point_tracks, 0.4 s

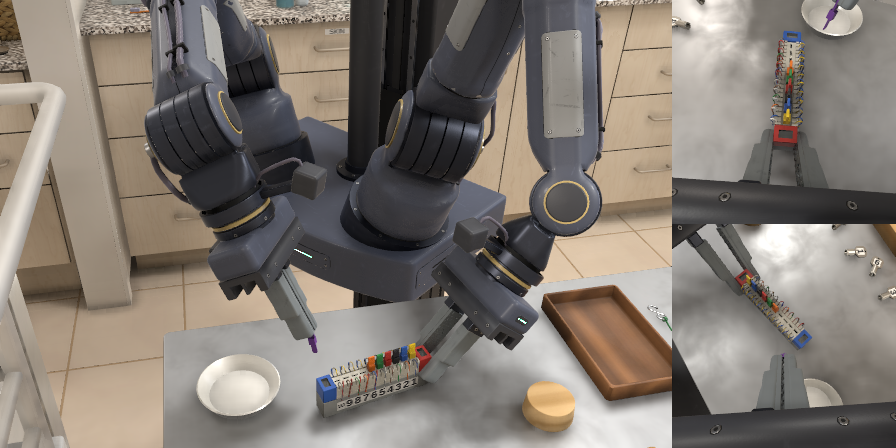R -35 102 702, 42 84 33, -26 46 -85, 1. L 97 149 746, -61 77 19, -40 -51 76, 19. Camera 557, 1 -84 -55
0: (246.0, 223.7, 0.663)
1: (304.0, 317.1, 0.711)
2: (297.9, 328.9, 0.693)
10: (497.1, 277.3, 0.723)
11: (416.0, 349.2, 0.761)
12: (434.0, 373.0, 0.731)

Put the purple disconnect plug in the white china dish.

0: (203.0, 221.4, 0.698)
1: (264.7, 321.1, 0.711)
2: (250.8, 330.2, 0.697)
10: (492.6, 272.8, 0.729)
11: (421.3, 357.1, 0.750)
12: (432.9, 368.5, 0.736)
